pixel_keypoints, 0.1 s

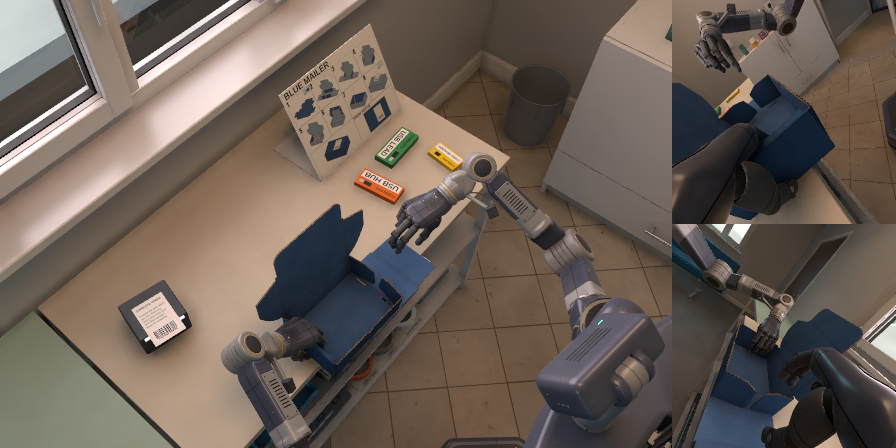R 167 45 1568, -37 70 61, -75 16 -64, 59, tips 15 10 124, 24 84 125, 6 84 125, -10 40 66, -21 39 60. L -59 292 1544, 14 46 88, -77 61 -20, 10, tips 16 -36 124, 21 -62 125, 4 -60 125, -13 -59 121, -27 -66 109. Base. Camera 1458, 1 -56 -83

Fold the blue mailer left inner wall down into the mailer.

R595472500583523502558532499t500500500i500500500m500500500r500500500l500500501 L465663501466698500481679502t499511500i500492500m500494500r500492500l500497500 B500500500
